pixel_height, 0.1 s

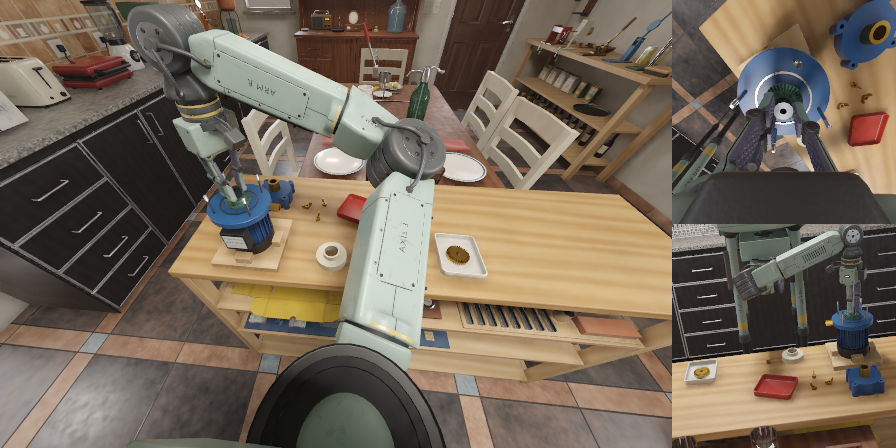R -220 295 387, 0 100 0, 60 0 80, 22. Base. Head 5 47. Camera 490, 0 73 68, 100 0 0

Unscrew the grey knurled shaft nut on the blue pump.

R232186195500500500511 B500500500
